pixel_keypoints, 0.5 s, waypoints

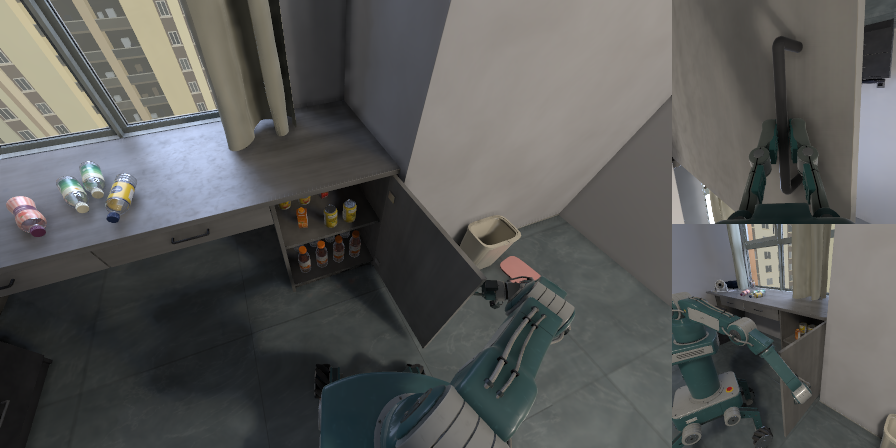R 454 233 952, -89 6 44, -26 74 -62, 8. Base. Head 0 50. Camera 1041, 0 -64 -77

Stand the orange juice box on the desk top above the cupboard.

R665599499626588504626605494 B500500500 E499500
